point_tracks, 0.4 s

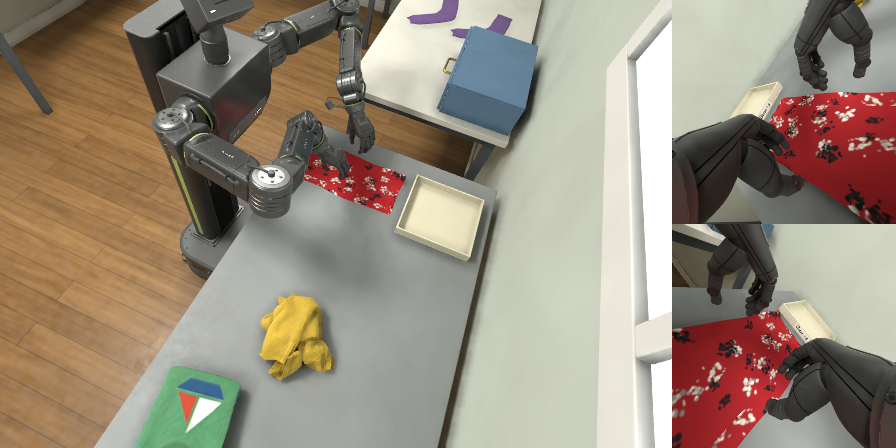R -7 -170 1208, -8 54 84, 99 16 -1, 35, tips 12 16 104, 18 63 105, 3 64 105, -11 64 102, -23 65 92. L 70 -260 1277, -9 55 83, -55 -72 42, 36, tips 13 -15 104, 18 -64 105, 3 -64 105, -11 -64 102, -23 -65 92. Base. Camera 1797, 10 -53 -84
0: (335.7, 141.9, 1.107)
1: (324.1, 167.8, 1.208)
2: (341.3, 170.5, 1.208)
3: (0.012, 0.016, 0.104)
4: (0.018, 0.063, 0.105)
5: (0.003, 0.064, 0.105)
6: (-0.011, 0.064, 0.102)
7: (-0.023, 0.065, 0.092)
10: (361.0, 117.1, 1.177)
11: (351.1, 139.9, 1.289)
12: (360.8, 150.5, 1.265)
13: (0.013, -0.015, 0.104)
14: (0.018, -0.064, 0.105)
15: (0.003, -0.064, 0.105)
16: (-0.011, -0.064, 0.102)
17: (-0.023, -0.065, 0.092)
base: (0.000, 0.000, 0.000)

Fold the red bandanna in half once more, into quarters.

0: (335.6, 142.0, 1.107)
1: (324.0, 167.9, 1.208)
2: (341.2, 170.6, 1.208)
4: (0.018, 0.064, 0.105)
10: (360.9, 117.2, 1.176)
11: (351.0, 140.0, 1.288)
12: (360.7, 150.6, 1.264)
16: (-0.010, -0.064, 0.102)
base: (0.037, -0.045, 0.118)
